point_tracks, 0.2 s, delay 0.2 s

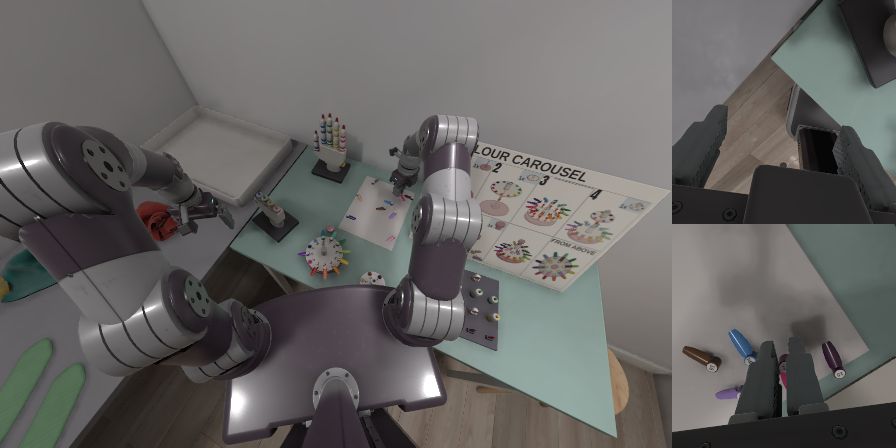R 245 -128 885, 0 50 87, 80 -51 30, 11. L -357 4 648, 0 50 87, 99 -12 7, 94. Base. Camera 746, 0 -50 -87
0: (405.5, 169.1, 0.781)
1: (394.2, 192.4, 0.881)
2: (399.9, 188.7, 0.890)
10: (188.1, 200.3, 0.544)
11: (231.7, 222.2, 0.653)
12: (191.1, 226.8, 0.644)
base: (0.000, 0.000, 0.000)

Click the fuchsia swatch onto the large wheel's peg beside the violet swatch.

0: (388.0, 172.2, 0.764)
1: (381.1, 195.8, 0.863)
2: (382.0, 191.8, 0.872)
10: (187.8, 200.4, 0.544)
11: (231.5, 222.2, 0.653)
12: (190.9, 226.9, 0.644)
